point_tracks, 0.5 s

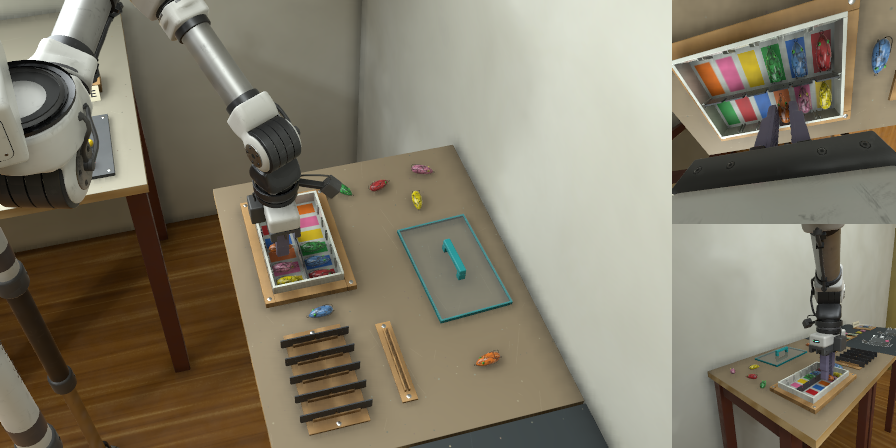R -90 31 1337, 0 65 76, 26 74 -63, 16. Base. Camera 1071, 0 -65 -76
0: (275.8, 192.5, 1.245)
1: (277.5, 234.1, 1.348)
2: (282.3, 250.4, 1.326)
base: (0.000, 0.000, 0.000)

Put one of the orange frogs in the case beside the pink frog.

0: (276.1, 199.6, 1.258)
1: (277.5, 239.3, 1.362)
2: (282.8, 257.4, 1.337)
